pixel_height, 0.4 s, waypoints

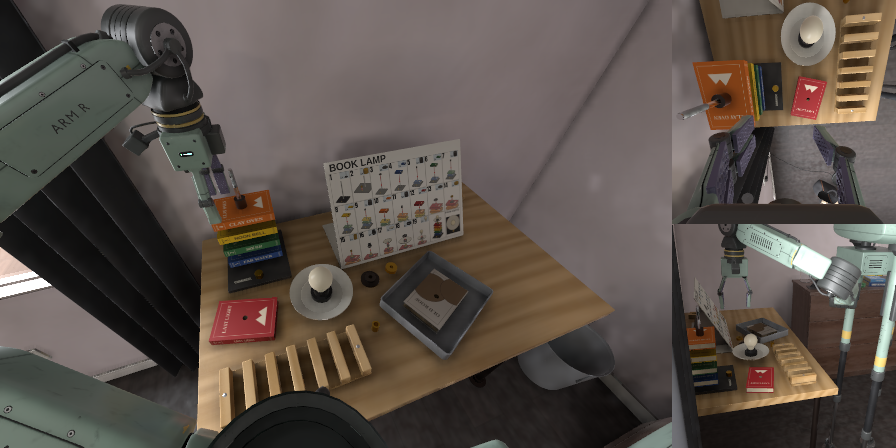R -224 306 378, -1 100 2, 26 2 -97, 74. Base. Head -20 44. Camera 620, 0 70 72, 100 0 0

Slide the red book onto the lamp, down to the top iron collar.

R218255238499517499516 B500500500 E500500
